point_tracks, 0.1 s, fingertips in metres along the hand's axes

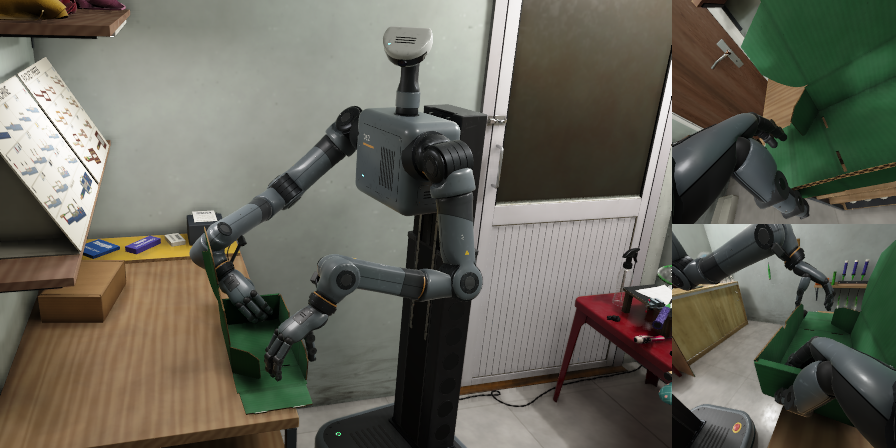R -188 228 1639, 55 68 48, 34 33 -88, 4, tips 15 38 123, 24 58 125, 6 58 123, -14 59 119. L -97 303 1364, -6 94 35, 83 -15 53, 86, tips 17 5 124, 28 -97 124, 6 -98 125, -17 -99 121. Base. Camera 807, 4 -94 -34
0: (235.6, 280.0, 1.582)
1: (263.1, 307.0, 1.649)
2: (265.3, 311.0, 1.629)
3 thumb: (0.015, 0.038, 0.123)
4 index: (0.024, 0.058, 0.125)
5 middle: (0.006, 0.058, 0.123)
6 ring: (-0.014, 0.059, 0.119)
10: (292.6, 312.3, 1.323)
11: (311.3, 354.3, 1.393)
12: (269.5, 367.1, 1.336)
13 thumb: (0.017, 0.005, 0.124)
14 index: (0.028, -0.097, 0.124)
15 middle: (0.006, -0.098, 0.125)
16 ring: (-0.017, -0.099, 0.121)
base: (0.000, 0.000, 0.000)

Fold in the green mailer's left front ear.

0: (234.8, 283.5, 1.586)
1: (264.2, 308.9, 1.652)
2: (266.0, 312.5, 1.634)
3 thumb: (0.021, 0.066, 0.109)
4 index: (0.024, 0.040, 0.117)
5 middle: (0.006, 0.052, 0.121)
6 ring: (-0.014, 0.058, 0.119)
10: (288.7, 312.5, 1.321)
11: (307.7, 354.6, 1.391)
12: (265.7, 367.4, 1.335)
14 index: (0.028, -0.098, 0.124)
15 middle: (0.006, -0.099, 0.125)
16 ring: (-0.017, -0.098, 0.121)
